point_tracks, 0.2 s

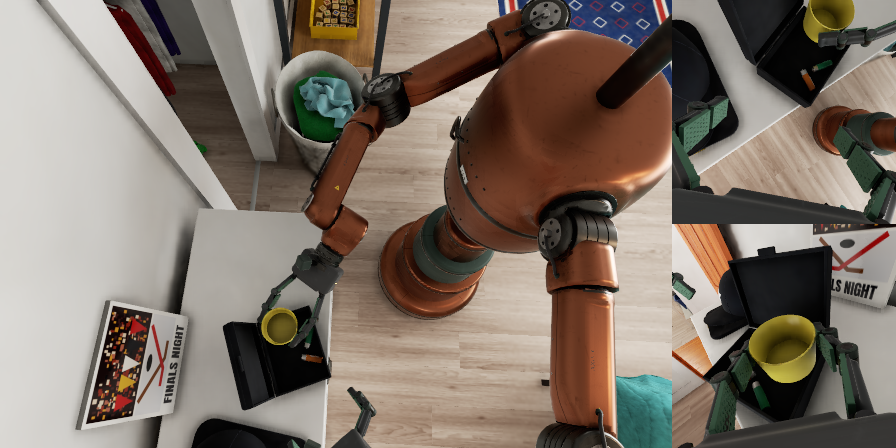R -123 228 888, -55 83 9, -81 -56 19, 77. L -25 385 792, -28 -7 96, 77 -61 18, 138. Camera 1002, 0 -33 -95
0: (309.1, 281.5, 0.877)
1: (296.8, 338.9, 0.879)
2: (262.8, 312.3, 0.897)
10: (340.2, 455.0, 0.677)
11: (352.7, 389.8, 0.806)
12: (290.8, 445.4, 0.777)

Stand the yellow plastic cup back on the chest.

0: (307.1, 256.8, 0.900)
1: (292.3, 310.7, 0.907)
2: (263.2, 286.7, 0.925)
10: (340.1, 454.3, 0.677)
11: (352.7, 389.3, 0.806)
12: (290.7, 444.9, 0.777)
